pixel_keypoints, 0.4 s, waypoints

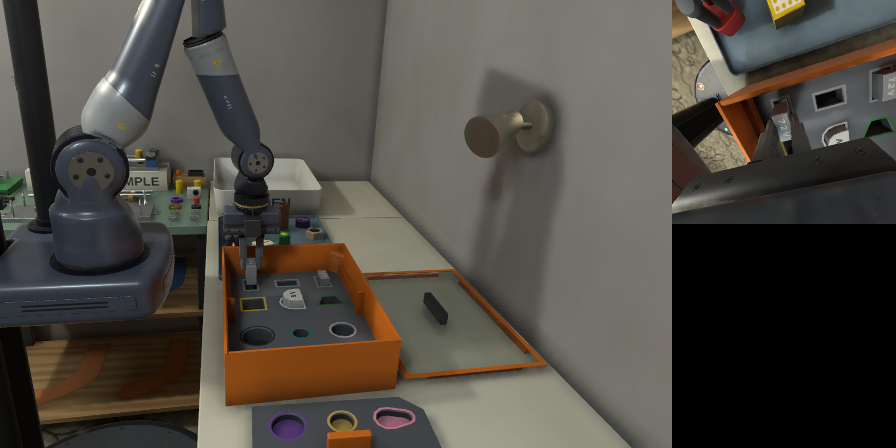R -177 81 1017, -7 93 36, 97 -1 23, 19. Base. Camera 533, 7 -93 -36

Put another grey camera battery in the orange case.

R415483503407564504421563502 B500500500
